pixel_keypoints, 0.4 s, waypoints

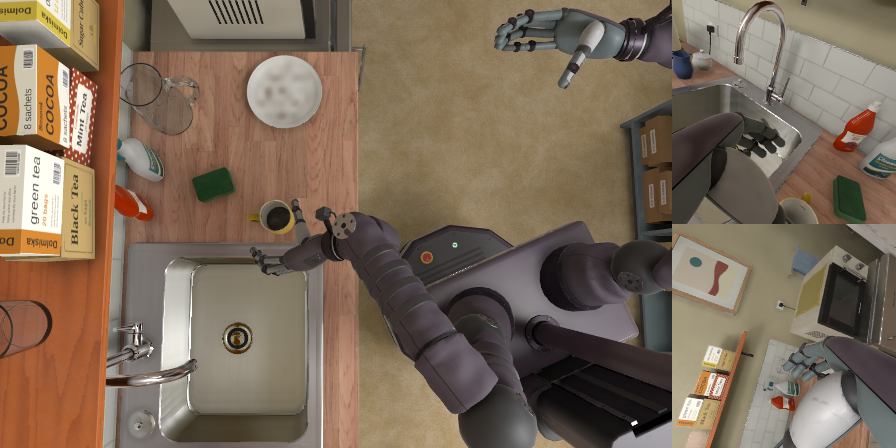R 312 -265 725, -84 52 -17, -54 -73 41, 114, tips 15 -24 137, 21 109 141, 4 109 141, -13 110 136, -28 111 118. L -128 8 981, -55 -45 70, 62 -78 -1, 114, tips 15 24 137, 21 -109 141, 4 -109 140, -13 -110 136, -28 -111 118. Camera 2048, 0 -10 -100

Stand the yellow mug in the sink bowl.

R751198500726287500666213500 L486529540474468554442542542m500500500r500500500
